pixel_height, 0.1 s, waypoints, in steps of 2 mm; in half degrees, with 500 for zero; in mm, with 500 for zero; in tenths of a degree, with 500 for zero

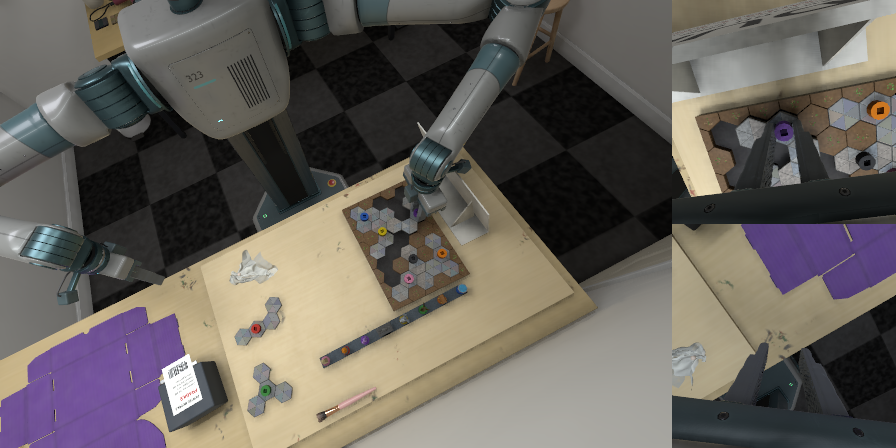R -595 723 179, 0 100 0, -97 0 25, 42. L 120 808 362, 0 100 0, 37 0 -93, 23. Base. Camera 1700, -13 91 38, 99 14 0

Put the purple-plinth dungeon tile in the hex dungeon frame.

R149277489500501500500 L417211445500501500477 B500499500
